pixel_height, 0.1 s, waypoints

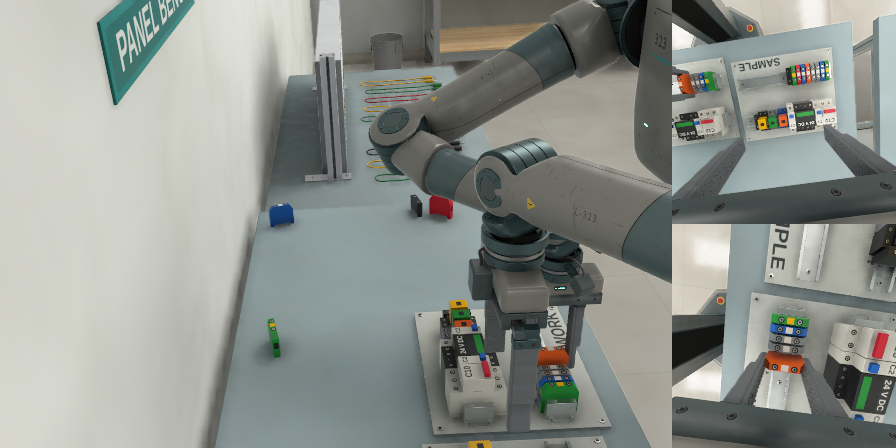R 292 780 961, 0 100 0, -100 0 0, 55. L 163 587 692, 0 100 0, 0 0 -100, 128. Base. Camera 834, -3 47 88, 100 6 0

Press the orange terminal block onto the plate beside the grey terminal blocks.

R547369037500500500490 L505378247500500500500 B500500500
